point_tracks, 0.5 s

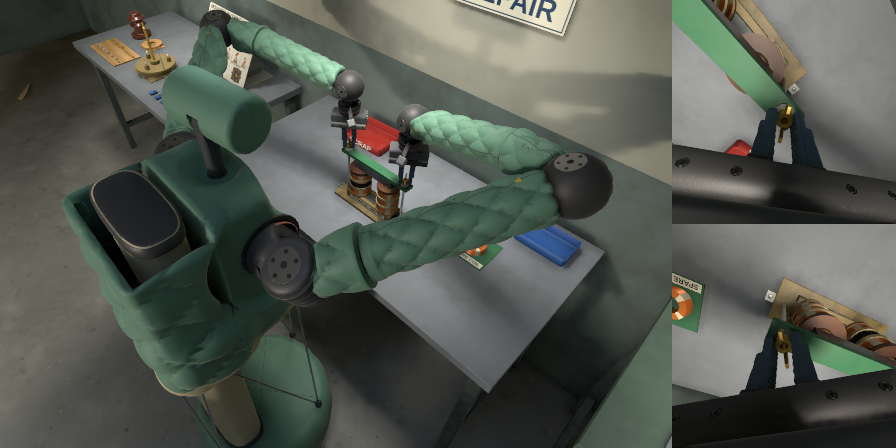R 210 -135 1324, 1 68 74, -98 -12 13, 17. L 44 -266 1446, 2 68 73, -98 -13 14, 17. Base. Camera 1092, -1 -68 -74
0: (409.0, 146.4, 1.236)
1: (410.6, 179.0, 1.322)
2: (398.4, 177.6, 1.327)
10: (348.4, 110.8, 1.358)
11: (342.7, 141.7, 1.449)
12: (353.7, 142.9, 1.444)
base: (0.000, 0.000, 0.000)

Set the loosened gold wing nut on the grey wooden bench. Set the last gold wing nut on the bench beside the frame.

0: (409.1, 146.3, 1.235)
1: (406.4, 176.5, 1.329)
2: (402.8, 180.0, 1.318)
10: (348.5, 110.7, 1.357)
11: (346.1, 143.7, 1.440)
12: (349.9, 140.8, 1.450)
